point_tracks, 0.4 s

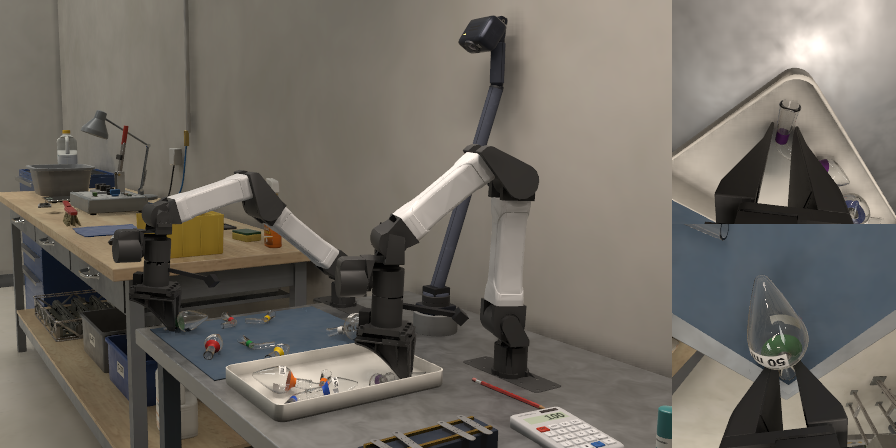R -364 226 1682, -8 99 15, -7 14 -99, 18. L 130 274 1369, -4 99 16, -27 14 -95, 23. Camera 1331, 1 -99 -14
0: (175.1, 271.7, 1.665)
1: (174.9, 321.8, 1.701)
2: (170.1, 326.4, 1.664)
10: (410.0, 309.4, 1.350)
11: (404.4, 377.2, 1.349)
12: (408.7, 369.3, 1.390)

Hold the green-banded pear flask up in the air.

0: (175.2, 271.7, 1.665)
1: (174.7, 322.0, 1.699)
2: (170.3, 326.2, 1.665)
10: (408.9, 306.4, 1.349)
11: (403.4, 374.3, 1.347)
12: (407.7, 366.5, 1.388)
